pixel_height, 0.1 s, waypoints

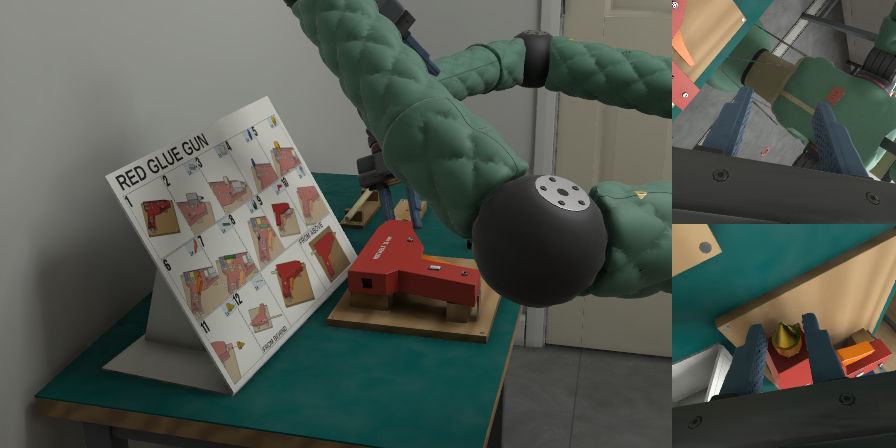R 92 536 1390, 12 82 -56, 90 -33 -28, 31. L 100 280 1247, 64 71 28, 66 -70 28, 50. Base. Camera 594, -1 36 93, 100 3 0

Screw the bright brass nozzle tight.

R404223059508500526500 L415084315499499501500 B500500501
